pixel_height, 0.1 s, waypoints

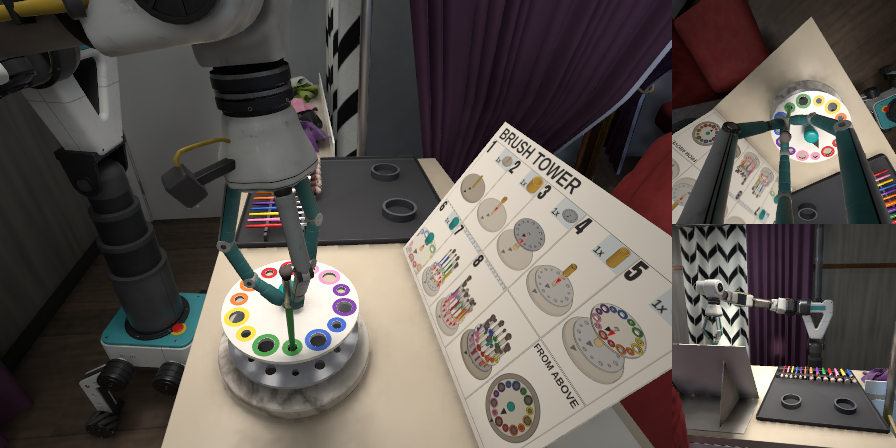R -47 285 286, 8 100 -2, -44 5 90, 5, tips 0 -5 199, 14 8 199, -4 3 199. Base. Camera 466, 0 56 83, 100 0 0

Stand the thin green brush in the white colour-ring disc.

R295325133501500499495t500504499i497498499m505496498 B500500500
